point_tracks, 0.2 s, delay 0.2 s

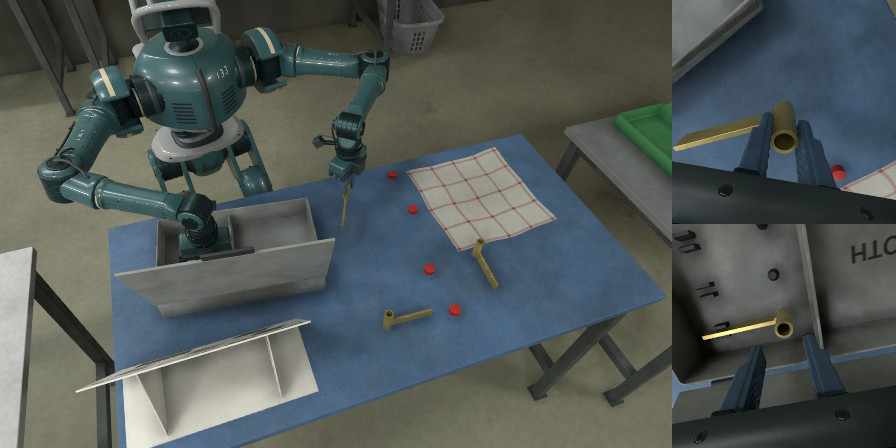R -297 105 1137, -2 63 78, 98 -16 15, 37. L 30 -103 1293, -1 64 77, 58 -62 53, 22. Base. Camera 1075, 2 -63 -77
0: (203.0, 236.2, 1.044)
1: (200.8, 268.1, 1.133)
2: (224.5, 264.1, 1.142)
10: (347.4, 152.7, 1.201)
11: (350.1, 181.1, 1.304)
12: (341.6, 190.0, 1.282)
base: (0.000, 0.000, 0.000)

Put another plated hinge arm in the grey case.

0: (202.9, 236.1, 1.044)
1: (200.7, 268.1, 1.133)
2: (224.5, 264.1, 1.142)
10: (347.4, 152.4, 1.201)
11: (347.9, 183.2, 1.298)
12: (343.8, 187.4, 1.288)
base: (-0.005, 0.011, -0.057)
